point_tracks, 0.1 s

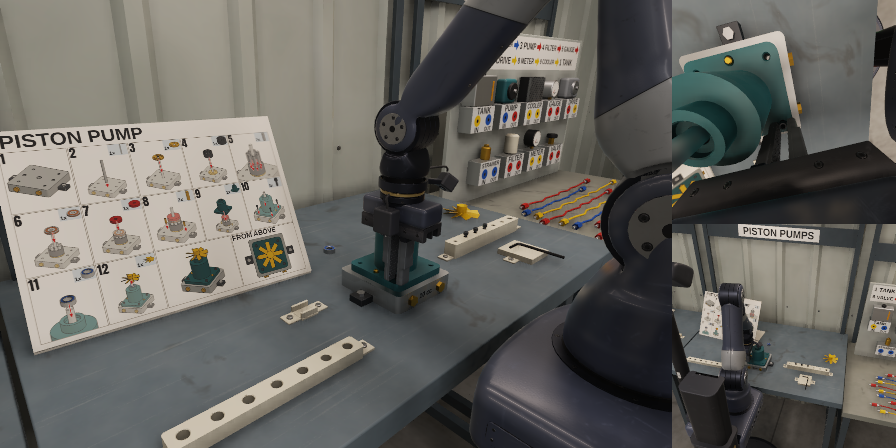R 93 77 659, -1 94 34, 72 25 -65, 13. Base. Camera 352, 1 -94 -34
0: (400.8, 198.0, 0.618)
1: (387.1, 269.4, 0.670)
2: (404.3, 276.4, 0.649)
base: (0.000, 0.000, 0.000)

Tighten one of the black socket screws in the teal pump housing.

0: (401.6, 198.4, 0.617)
1: (383.4, 270.1, 0.668)
2: (409.8, 276.6, 0.649)
